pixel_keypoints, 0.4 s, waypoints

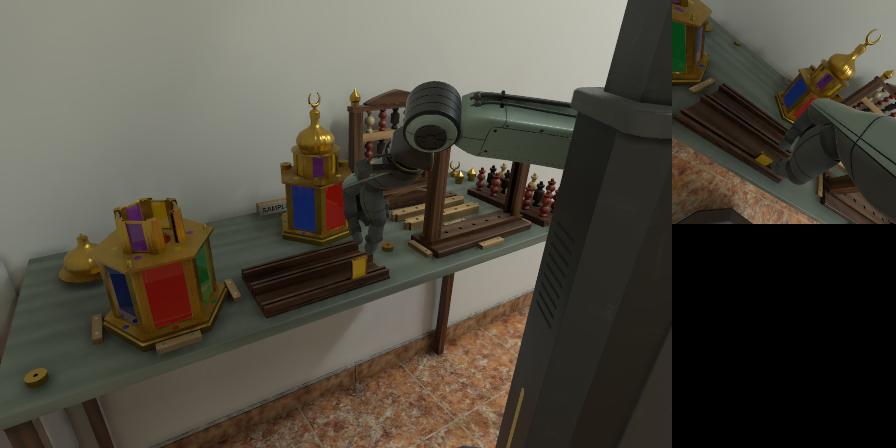R 50 27 713, 1 90 44, -48 -38 79, 7, tips 20 38 148, 21 75 150, 8 52 89, -13 48 80. Base. Camera 423, -1 -90 -43

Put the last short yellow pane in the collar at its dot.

R524449513527550509518537515i500500500m500500499r500500500 B500500500
